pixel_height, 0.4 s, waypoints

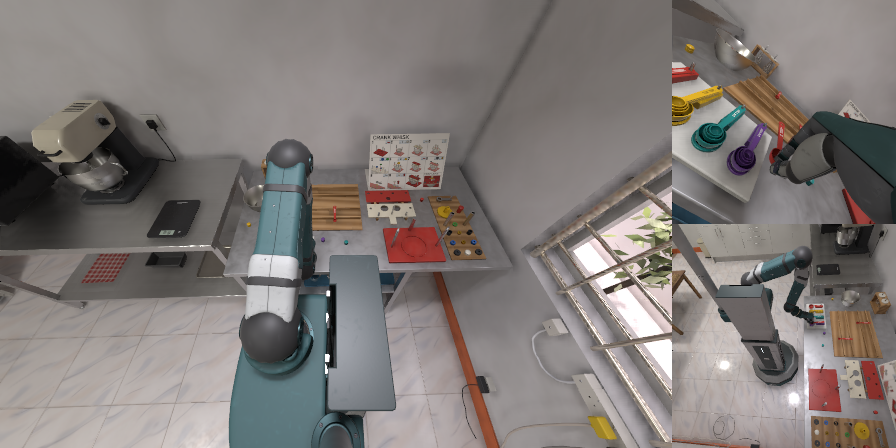R -112 835 476, 2 97 22, 5 -23 97, 0, tips 15 39 125, 17 49 125, 6 44 66. Base. Head -90 53. Camera 922, 0 80 60, 100 0 0

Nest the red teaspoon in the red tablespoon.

R309252087500500500501t503515495i501493497m500500500 B598500502
